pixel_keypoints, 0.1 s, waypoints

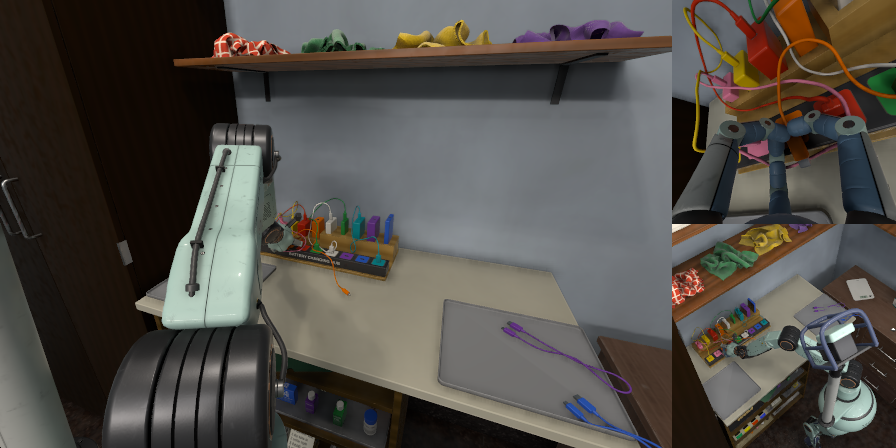R -170 65 1090, 14 22 97, 25 94 -25, 0, tips 0 -1 131, 13 5 131, -8 -5 130. Base. Camera 551, 0 -92 -40

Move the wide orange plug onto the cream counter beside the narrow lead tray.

R440517505451519506453531503t500514490i480490486m516500487 B500499500
